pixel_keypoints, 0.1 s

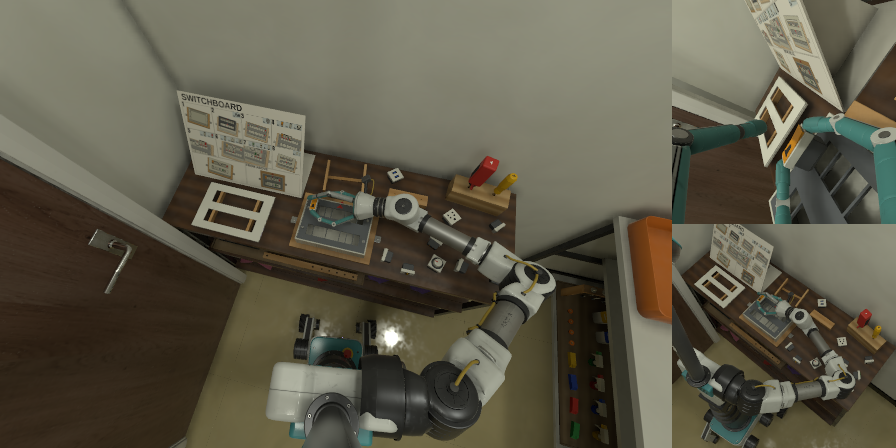R -71 -71 931, -93 -10 36, 29 40 87, 45, tips 0 -27 200, 26 14 200, -26 14 200. Base. Camera 953, 0 -36 -93

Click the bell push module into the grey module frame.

R512471504475461509480472495t500500500i483497496m517498496 B500500500
